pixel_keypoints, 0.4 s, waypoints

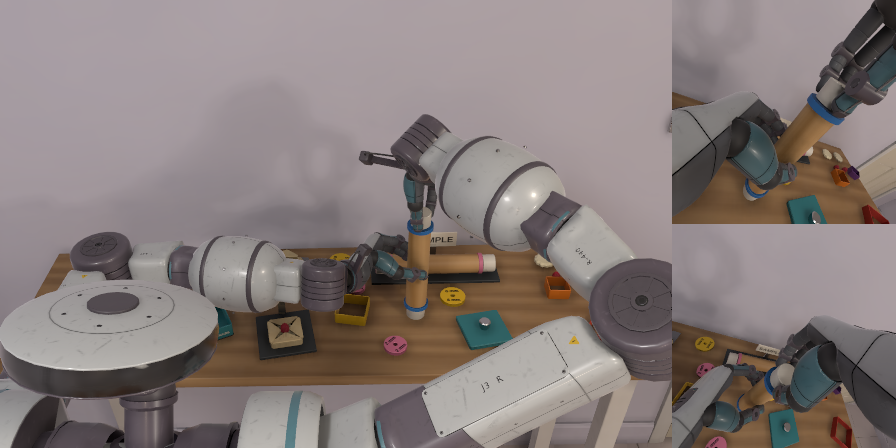R 167 -17 1275, 3 80 60, 34 -57 75, 29, tips 20 33 153, 34 82 154, 9 83 155. L 167 86 1352, 90 26 36, 14 59 -79, 36, tips 22 -29 153, 34 -85 154, 10 -86 154. Camera 1015, -3 -81 -59

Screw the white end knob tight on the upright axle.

R586408502578492507587479495t508537487i497481494m499480492 L528540502580570507575552498t502463488i497520494m499518494
